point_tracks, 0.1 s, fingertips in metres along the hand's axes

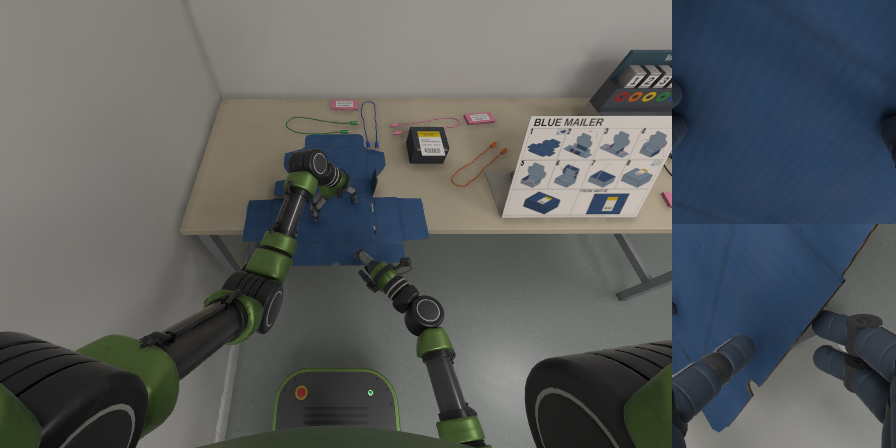R 73 115 837, -40 -15 90, 47 81 34, 33, tips 0 -26 146, 12 25 147, -12 25 147. L -5 -50 927, -1 54 84, 91 -36 23, 117, tips 0 68 146, 12 -66 146, -12 -66 147. Base. Head 0 58. Camera 1577, 0 -53 -85
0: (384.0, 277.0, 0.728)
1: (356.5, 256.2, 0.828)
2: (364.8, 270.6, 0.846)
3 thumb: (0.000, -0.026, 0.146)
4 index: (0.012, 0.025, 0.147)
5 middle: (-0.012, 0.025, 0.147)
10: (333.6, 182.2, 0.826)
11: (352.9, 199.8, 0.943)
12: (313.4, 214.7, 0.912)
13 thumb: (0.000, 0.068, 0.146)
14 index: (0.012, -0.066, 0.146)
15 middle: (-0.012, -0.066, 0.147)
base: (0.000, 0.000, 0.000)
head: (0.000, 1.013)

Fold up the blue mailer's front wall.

0: (381.6, 267.6, 0.727)
1: (354.6, 248.0, 0.827)
2: (363.4, 262.4, 0.845)
3 thumb: (0.000, -0.025, 0.146)
4 index: (0.012, 0.024, 0.147)
5 middle: (-0.012, 0.024, 0.147)
10: (332.8, 185.8, 0.837)
11: (350.2, 203.8, 0.952)
12: (315.3, 217.0, 0.924)
13 thumb: (0.000, 0.057, 0.148)
14 index: (0.012, -0.051, 0.149)
15 middle: (-0.012, -0.056, 0.149)
